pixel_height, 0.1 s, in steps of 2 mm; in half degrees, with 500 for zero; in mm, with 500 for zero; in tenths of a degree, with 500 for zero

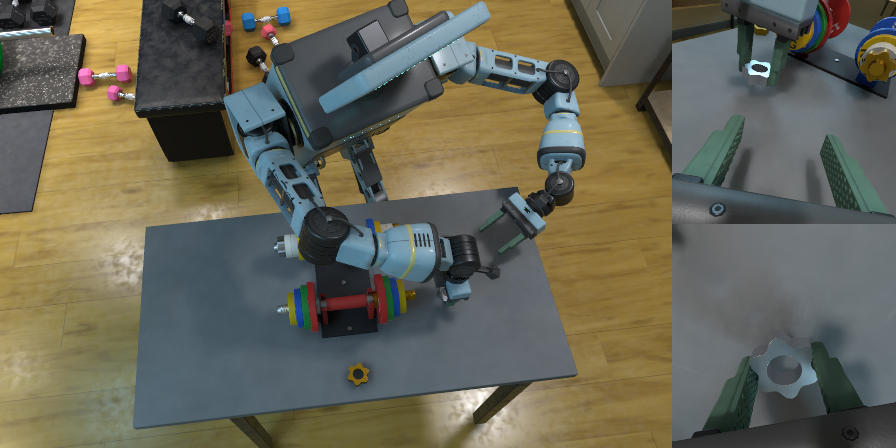R 247 1307 535, -1 100 -1, 15 -1 -99, 45. L 368 1268 663, -80 33 -50, -53 1 85, 66. Base. Camera 2151, -2 87 49, 100 2 0

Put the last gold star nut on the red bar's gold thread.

R445288432500500500490 L494245441512496486500
